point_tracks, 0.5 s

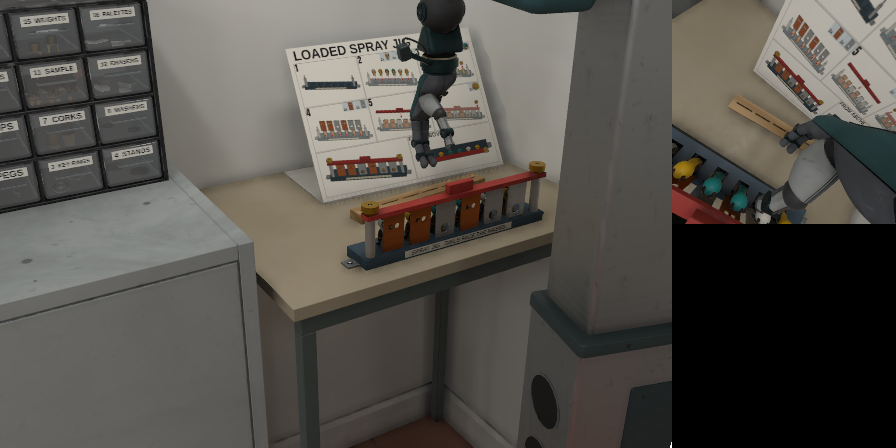R 177 -126 1289, 24 95 -18, -28 25 93, 73, tips 15 3 124, 24 91 125, 7 91 125. Base. Camera 551, -2 -91 -42
0: (418.9, 87.1, 1.311)
1: (448.4, 141.3, 1.246)
2: (426.4, 159.3, 1.332)
3: (0.015, 0.003, 0.124)
4: (0.024, 0.091, 0.125)
5: (0.007, 0.091, 0.125)
base: (0.000, 0.000, 0.000)

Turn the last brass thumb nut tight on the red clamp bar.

done
